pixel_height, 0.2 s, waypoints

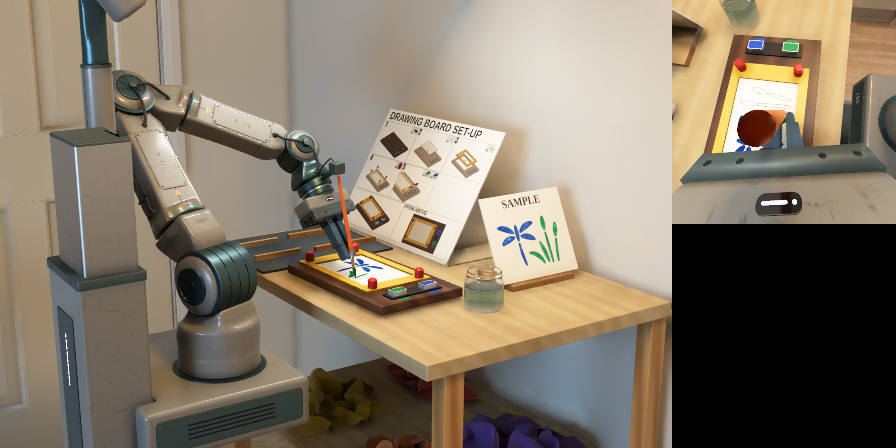R 14 562 1913, 43 81 -40, -70 1 -72, 6. Base. Camera 631, 0 25 97, 100 1 0

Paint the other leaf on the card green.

R345253068500500501494 B500500500
